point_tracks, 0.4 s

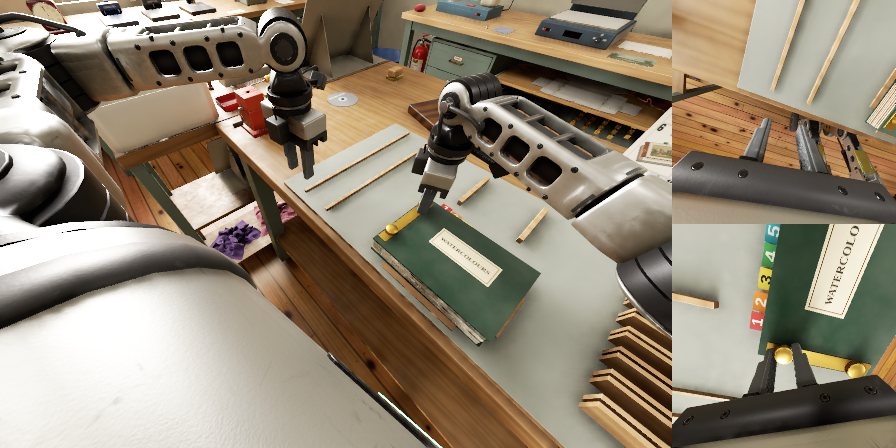R 184 -43 498, 0 62 79, -40 72 -56, 23. L -71 -114 483, 0 62 79, 74 53 -41, 35. Base. Head 38 52. Camera 432, 0 -62 -79
0: (444.4, 153.5, 0.403)
1: (425.7, 195.5, 0.510)
2: (421.8, 209.3, 0.486)
10: (291.0, 106.8, 0.388)
11: (309.1, 172.2, 0.472)
12: (290.6, 160.5, 0.494)
base: (0.000, 0.000, 0.000)
head: (0.664, 0.907)

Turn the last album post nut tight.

0: (444.3, 153.3, 0.403)
1: (426.6, 193.2, 0.514)
2: (420.6, 211.7, 0.482)
10: (291.0, 106.8, 0.388)
11: (309.1, 172.2, 0.472)
12: (290.5, 160.5, 0.494)
